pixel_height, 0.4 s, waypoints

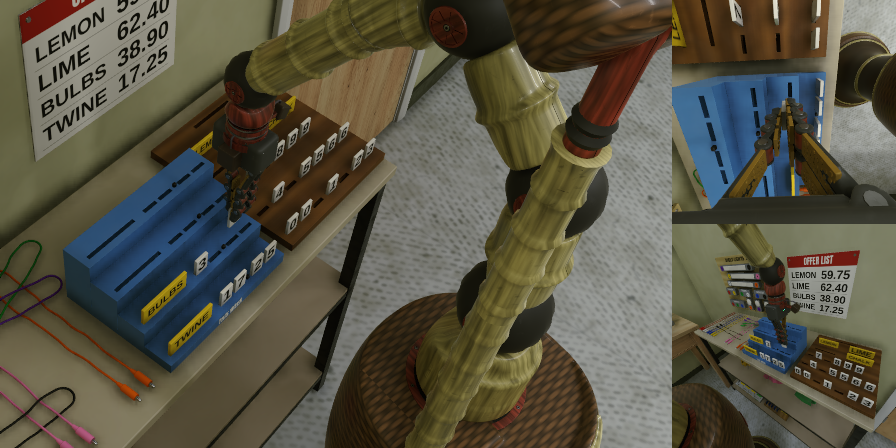R 32 1174 1006, 0 100 1, 82 1 -57, 5. Camera 1302, 13 76 64, 99 -17 0

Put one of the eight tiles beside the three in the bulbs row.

R218233112499500500495
